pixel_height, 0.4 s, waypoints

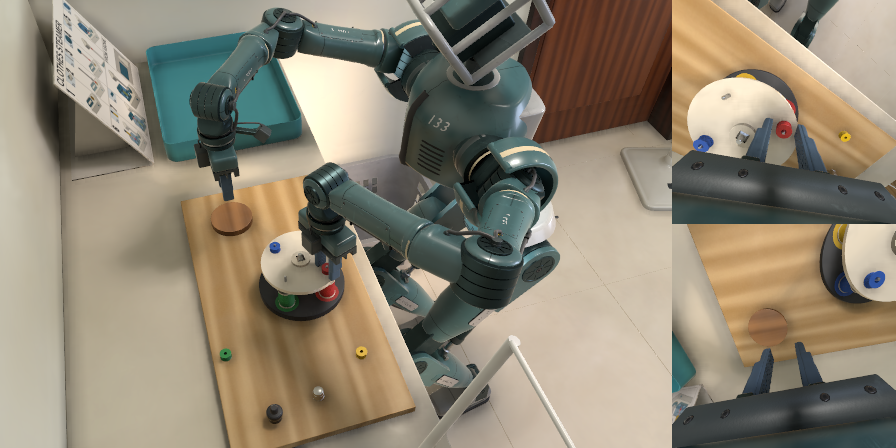R -218 891 918, -1 100 0, 32 0 -95, 31. L -16 934 752, 0 100 0, 62 0 -79, 32. Base. Camera 1045, 0 74 68, 100 0 0

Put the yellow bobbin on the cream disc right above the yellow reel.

R225187154500500499500 L326259131500501500501 B500500500
